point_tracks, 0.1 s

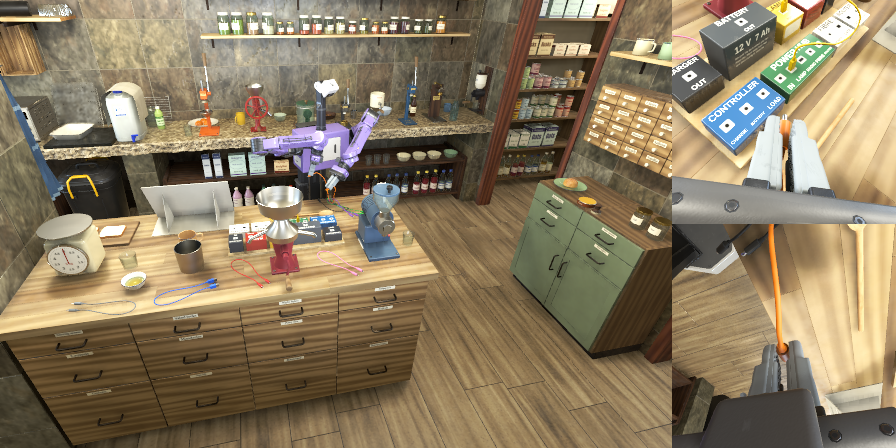R -146 -298 2212, -27 82 50, 6 53 -84, 11. L -38 -205 2082, -58 80 -16, -70 -39 60, 11. Base. Camera 1128, 1 -85 -53
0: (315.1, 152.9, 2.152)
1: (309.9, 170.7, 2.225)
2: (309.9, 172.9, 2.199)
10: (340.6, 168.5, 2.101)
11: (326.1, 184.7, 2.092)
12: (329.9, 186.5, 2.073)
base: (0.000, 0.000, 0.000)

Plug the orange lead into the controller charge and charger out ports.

0: (320.1, 146.9, 2.134)
1: (314.6, 165.3, 2.202)
2: (314.7, 166.7, 2.185)
10: (347.0, 162.9, 2.078)
11: (333.4, 179.5, 2.060)
12: (336.1, 180.7, 2.049)
